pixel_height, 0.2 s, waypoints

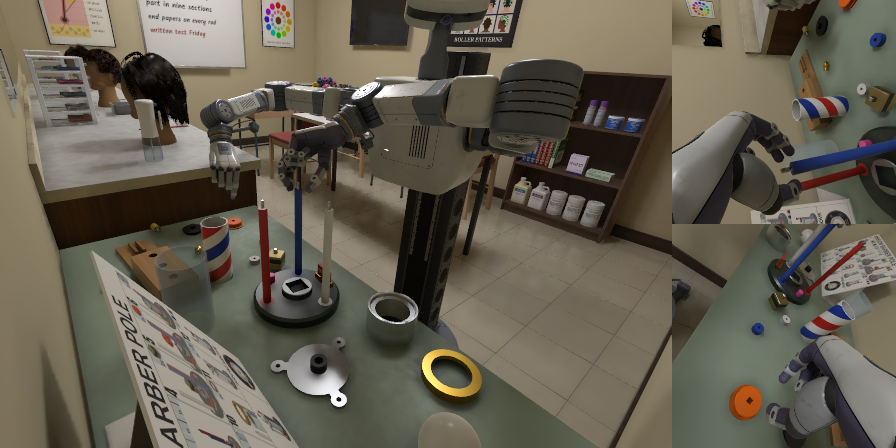R -283 364 930, -7 100 -3, 45 0 -89, 15, tips 15 25 124, 16 68 125, 6 43 74, -10 40 66, -22 39 59. L -64 237 664, -25 71 -66, 94 0 -35, 29, tips 16 -25 124, 24 -68 126, 6 -69 125, -10 -41 66, -22 -39 60. Base. Camera 470, 2 44 90, 100 -5 0

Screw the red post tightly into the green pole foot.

R230191107t500500500i500500500m500500500r500501499l500500500 L298192214502500500501t500501501i500500499m500500500r500500500l500500500 B500500500
